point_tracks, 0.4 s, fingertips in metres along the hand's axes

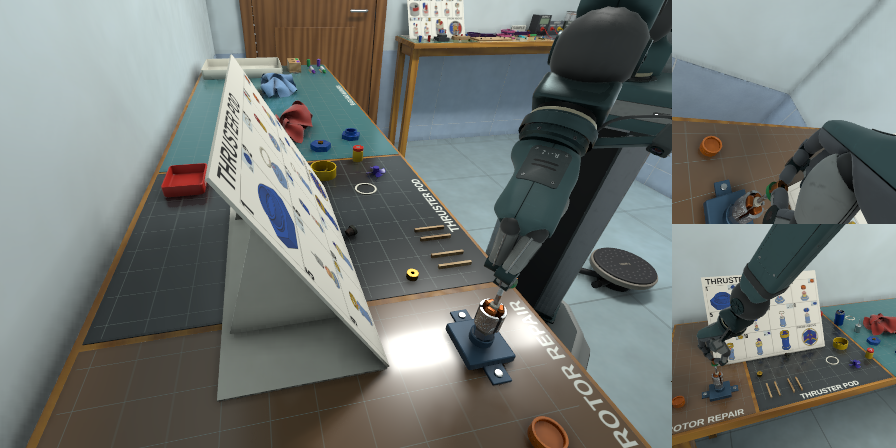R 179 57 359, -6 84 54, -64 38 -66, 2, tips 18 34 106, 18 57 108, 6 45 63. Base. Camera 370, 2 -81 -59
0: (550.4, 172.8, 0.294)
1: (507.8, 272.3, 0.367)
2: (501.3, 282.6, 0.352)
3 thumb: (0.018, 0.034, 0.106)
4 index: (0.018, 0.057, 0.108)
5 middle: (0.006, 0.045, 0.063)
base: (0.000, 0.000, 0.000)

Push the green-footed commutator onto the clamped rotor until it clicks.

0: (542.3, 189.2, 0.302)
1: (502.0, 284.1, 0.373)
2: (496.0, 293.7, 0.360)
3 thumb: (0.020, 0.053, 0.095)
4 index: (0.022, 0.039, 0.096)
